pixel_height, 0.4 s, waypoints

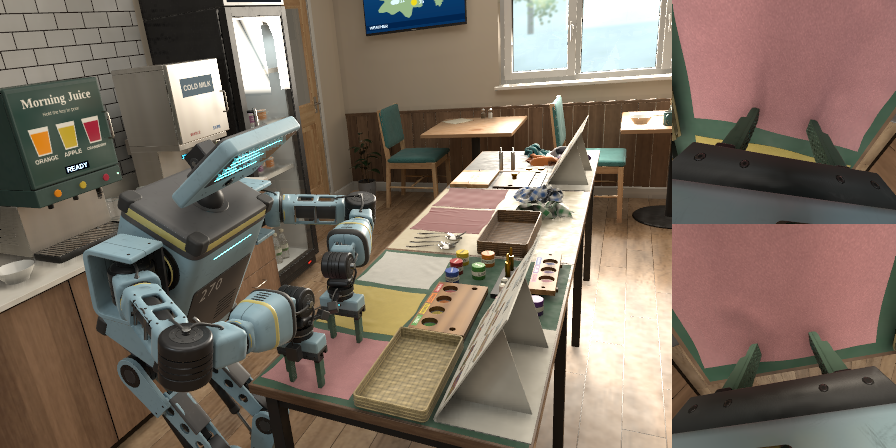R -160 756 1072, 0 100 0, 89 0 -45, 67. L -62 756 1248, -1 100 1, -89 -1 46, 67. Base. Camera 769, -4 33 94, 99 12 0

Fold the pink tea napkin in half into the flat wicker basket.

R306378011500500501496 L345335013500500500497
